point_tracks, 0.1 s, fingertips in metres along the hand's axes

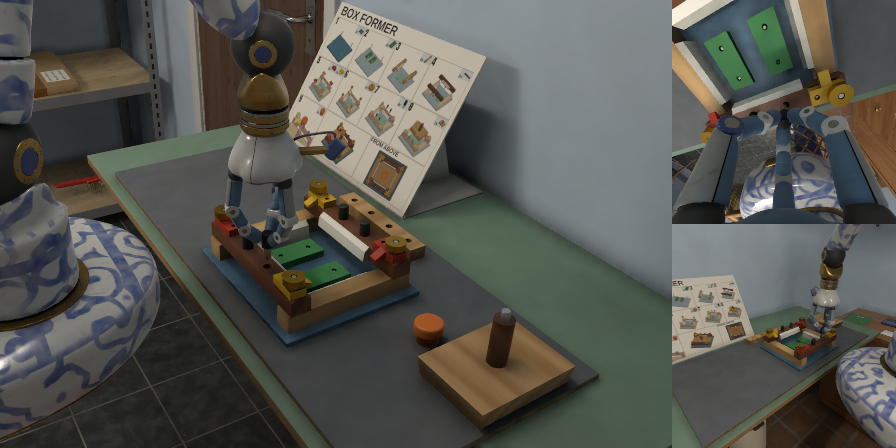R -91 11 931, -3 86 51, -31 48 -82, 10, tips 0 -12 145, 12 6 146, -12 6 146. Base. Camera 609, 3 -86 -51
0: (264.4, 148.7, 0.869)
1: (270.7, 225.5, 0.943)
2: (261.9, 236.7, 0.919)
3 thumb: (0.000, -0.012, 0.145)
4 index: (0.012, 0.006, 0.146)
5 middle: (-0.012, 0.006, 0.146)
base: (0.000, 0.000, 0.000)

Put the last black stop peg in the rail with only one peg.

0: (263.1, 151.3, 0.869)
1: (267.9, 230.1, 0.939)
2: (262.0, 237.5, 0.922)
3 thumb: (0.000, -0.002, 0.140)
4 index: (-0.005, -0.002, 0.137)
5 middle: (0.005, -0.001, 0.136)
